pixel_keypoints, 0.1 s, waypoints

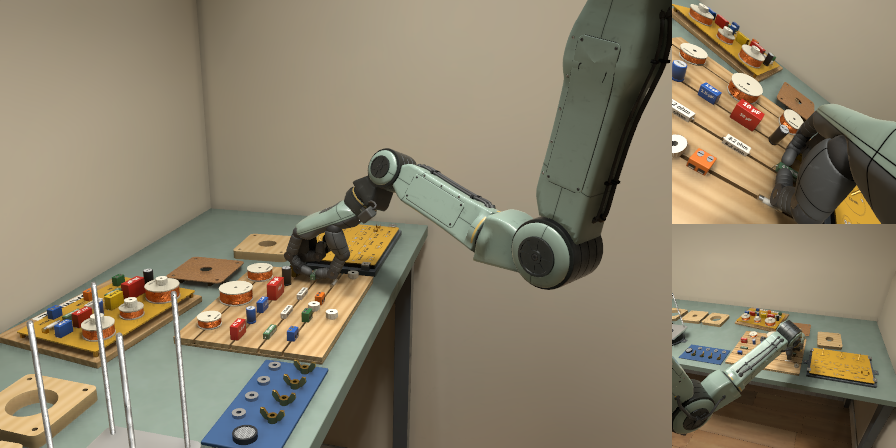R -42 104 1269, -9 94 33, -94 -19 29, 0, tips 22 44 128, 24 69 130, 8 53 78, -13 50 70. Camera 503, -1 -95 -30

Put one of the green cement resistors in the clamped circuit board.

R483480497482571497473567497t501502499i500497499m500499501r500499501
